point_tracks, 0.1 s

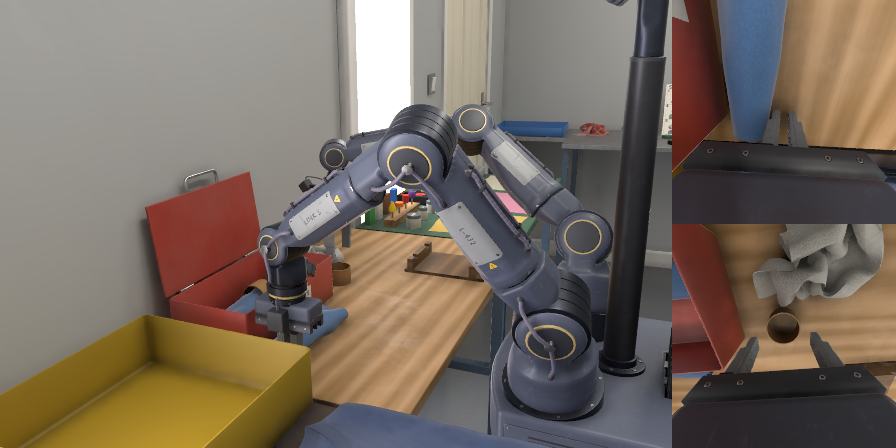R 6 56 1491, 4 96 28, 45 -26 85, 74. L -79 244 1105, 3 96 28, 89 10 -45, 11. Camera 560, -4 -96 -28
0: (335.6, 197.7, 1.458)
1: (328.4, 252.4, 1.451)
2: (346.2, 240.8, 1.531)
10: (286.8, 297.8, 1.071)
11: (298.1, 362.4, 1.098)
12: (283.2, 359.0, 1.112)

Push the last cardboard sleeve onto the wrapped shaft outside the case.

0: (335.5, 198.3, 1.459)
1: (328.0, 253.0, 1.453)
2: (346.0, 241.3, 1.533)
